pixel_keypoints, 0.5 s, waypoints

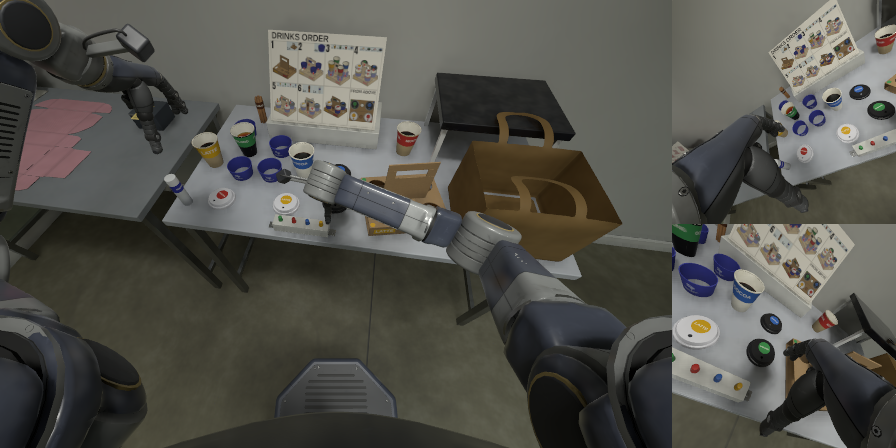R -6 -58 723, 0 56 83, 26 -80 54, 96, tips 15 -12 123, 23 106 124, 6 106 125, -10 40 66, -22 39 60. L -314 -184 483, 0 56 83, 0 83 -56, 96, tips 15 12 123, 23 -106 124, 6 -106 125, -10 -40 66, -21 -39 60. Base. Head 0 56. Camera 721, 0 -56 -83

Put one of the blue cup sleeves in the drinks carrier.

R496422500t500500500i500500500m500500500r500501500l500500500 L291248500t500500500i500500500m500500500r500501500l500500500 B584635467 E499499
